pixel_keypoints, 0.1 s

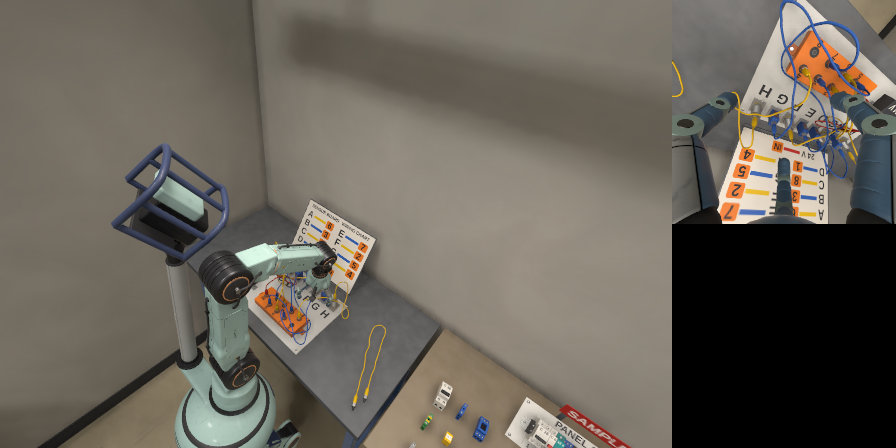R -78 267 1203, -14 65 75, -73 -57 36, 114, tips 0 -65 147, 56 33 147, -56 33 147. Base. Camera 1191, 7 -77 -64

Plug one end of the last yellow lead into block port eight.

R486575500497618498470582502t500500500i500500500m500500500
